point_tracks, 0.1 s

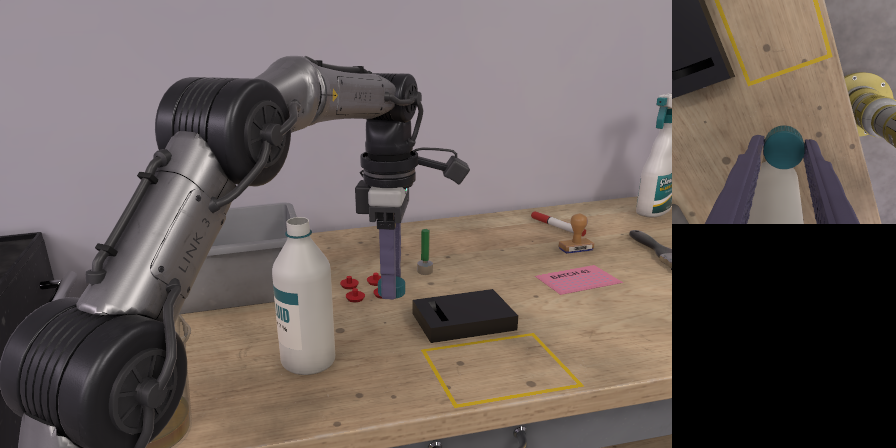R 73 75 753, 5 93 36, -24 36 -90, 35. Camera 487, -5 -93 -36
0: (388.8, 193.6, 0.709)
1: (393.4, 271.2, 0.777)
2: (387.2, 290.1, 0.728)

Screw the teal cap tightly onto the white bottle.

0: (365.8, 163.1, 0.703)
1: (366.9, 245.5, 0.767)
2: (370.6, 259.3, 0.726)
